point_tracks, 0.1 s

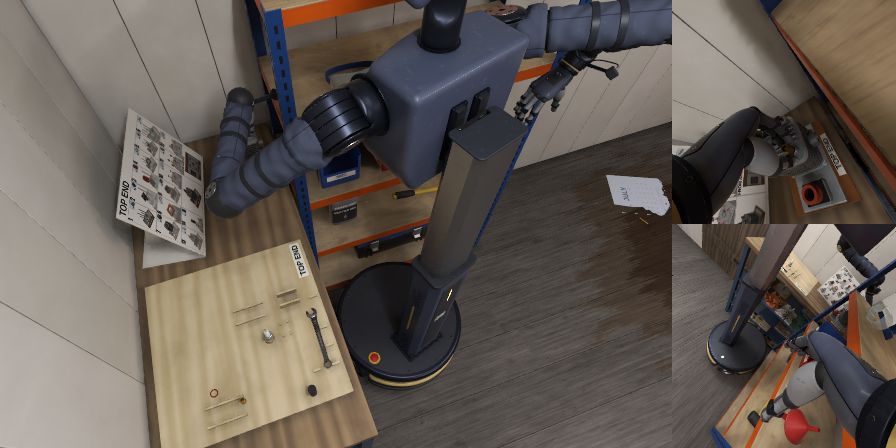R 602 -322 1259, 3 55 83, -88 41 -24, 96, tips 15 -12 123, 21 106 124, 4 106 125, -13 107 122, -28 104 102. L -277 -302 1352, 3 56 83, 40 75 -52, 15, tips 15 -32 124, 24 -61 125, 6 -62 125, -10 -41 66, -21 -39 59. Base. Camera 1135, -4 -55 -83
0: (554.2, 80.4, 1.159)
1: (553.1, 107.4, 1.273)
2: (523.0, 121.1, 1.245)
3: (0.015, -0.012, 0.123)
4: (0.021, 0.106, 0.124)
5: (0.004, 0.106, 0.125)
6: (-0.013, 0.107, 0.122)
7: (-0.028, 0.104, 0.102)
10: (239.8, 97.8, 1.252)
11: (249.6, 131.6, 1.343)
12: (246.4, 124.6, 1.361)
13: (0.015, -0.032, 0.124)
14: (0.024, -0.061, 0.125)
15: (0.006, -0.062, 0.125)
16: (-0.010, -0.041, 0.066)
17: (-0.021, -0.039, 0.059)
base: (0.000, 0.000, 0.000)

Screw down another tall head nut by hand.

0: (554.2, 80.4, 1.160)
1: (553.1, 107.4, 1.273)
2: (523.1, 121.1, 1.245)
10: (239.9, 97.8, 1.252)
11: (248.9, 130.9, 1.344)
12: (247.2, 125.2, 1.359)
13: (0.015, -0.036, 0.124)
14: (0.024, -0.056, 0.125)
15: (0.006, -0.058, 0.125)
17: (-0.022, -0.039, 0.059)
